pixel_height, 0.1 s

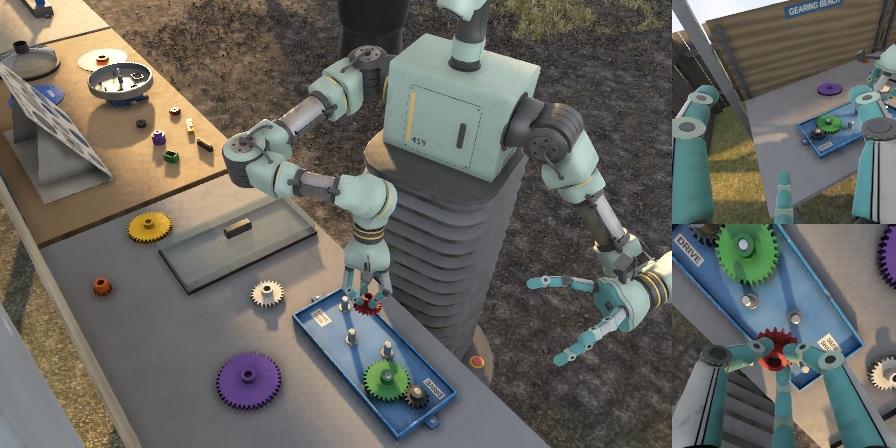R 79 931 777, -2 97 -22, -84 11 54, 17, tips 0 -21 146, 6 4 145, -19 10 146. L 389 767 586, -93 21 -31, -36 -30 88, 142, tips 0 82 147, 71 -41 147, -71 -41 147. Base. Camera 1042, 2 68 73, 100 -2 0

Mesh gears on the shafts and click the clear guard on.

R385321100521498498485t499518491i490496494m520481486 L559326275 B500500500
